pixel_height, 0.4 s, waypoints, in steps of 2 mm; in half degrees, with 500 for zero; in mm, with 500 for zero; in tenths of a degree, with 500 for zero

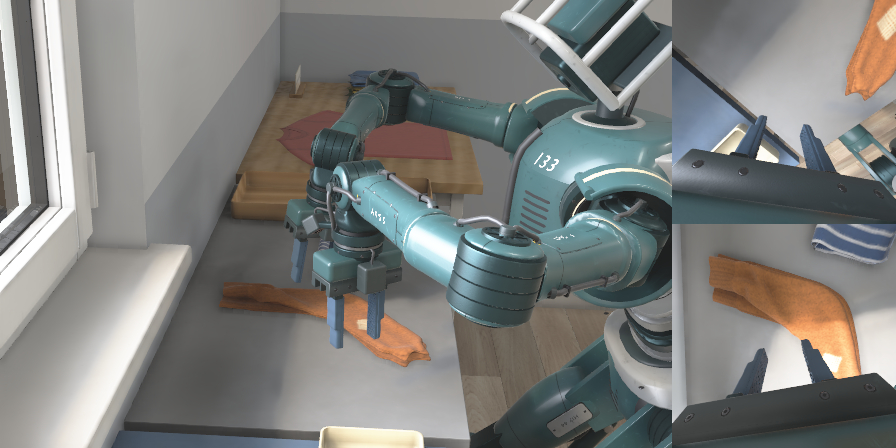R -19 617 1347, -14 99 3, 89 12 43, 48. L 42 590 1096, 0 100 -1, 86 0 51, 48. Base. Camera 1461, 1 37 93, 100 -3 0

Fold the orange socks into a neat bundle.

R350283422492573496500 L343339440500500501500 B500500500
